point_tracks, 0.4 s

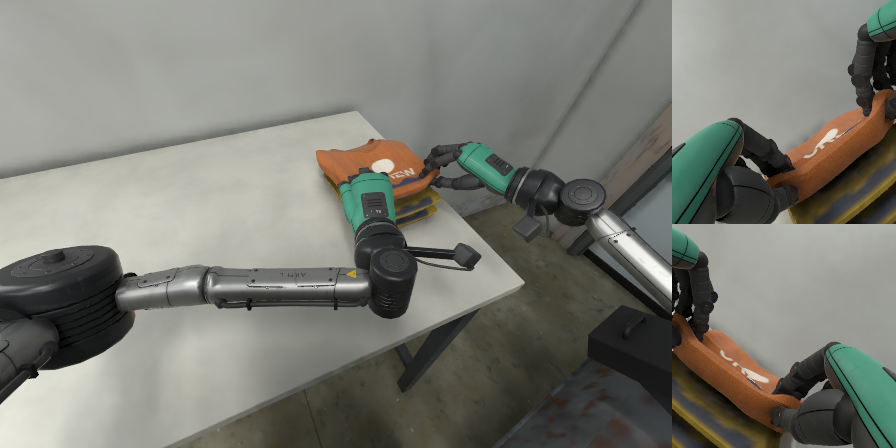R 184 -85 549, -52 14 85, -48 -86 -16, 4, tips 15 45 124, 22 62 127, 4 67 125, -13 57 121, -27 59 109. L 60 -43 510, -4 -2 100, 8 100 2, 5, tips 15 -44 124, 22 -62 127, 4 -65 125, -12 -56 122, -28 -58 109. Base. Head -4 36. Camera 422, 1 -67 -74
0: (492.1, 158.2, 0.447)
1: (433.6, 184.2, 0.551)
2: (428.2, 173.0, 0.547)
3: (0.015, 0.045, 0.124)
4: (0.022, 0.062, 0.127)
5: (0.004, 0.067, 0.125)
6: (-0.013, 0.057, 0.121)
7: (-0.027, 0.059, 0.109)
10: (382.5, 193.2, 0.391)
11: (369.3, 205.8, 0.511)
12: (368.3, 192.0, 0.510)
13: (0.015, -0.044, 0.124)
14: (0.022, -0.062, 0.127)
15: (0.004, -0.065, 0.125)
16: (-0.012, -0.056, 0.122)
17: (-0.028, -0.058, 0.109)
base: (0.000, 0.000, 0.000)
head: (-0.068, 0.630)

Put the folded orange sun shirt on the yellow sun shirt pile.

0: (499.2, 162.4, 0.440)
1: (438.2, 187.0, 0.544)
2: (433.6, 177.5, 0.540)
3: (0.017, 0.065, 0.116)
4: (0.020, 0.047, 0.122)
5: (0.004, 0.062, 0.124)
6: (-0.013, 0.058, 0.121)
10: (389.0, 198.4, 0.384)
11: (374.0, 208.5, 0.504)
12: (373.2, 197.2, 0.504)
13: (0.017, -0.063, 0.115)
14: (0.020, -0.046, 0.121)
15: (0.004, -0.061, 0.124)
